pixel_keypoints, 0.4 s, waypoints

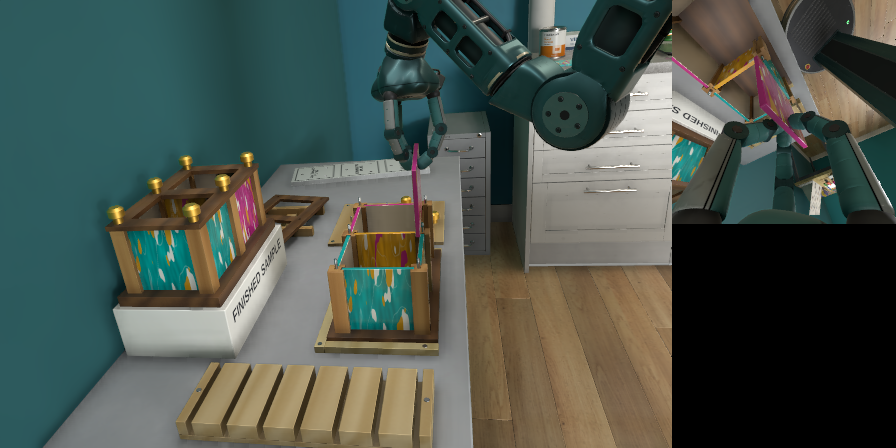R 112 -94 827, 10 99 10, 31 6 -95, 2, tips 0 -7 150, 13 7 152, -5 3 151. Base. Camera 525, -11 -91 -40

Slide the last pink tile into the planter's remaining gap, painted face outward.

R572276614574387616583385606t500516489i474485482m523486481 B500500500
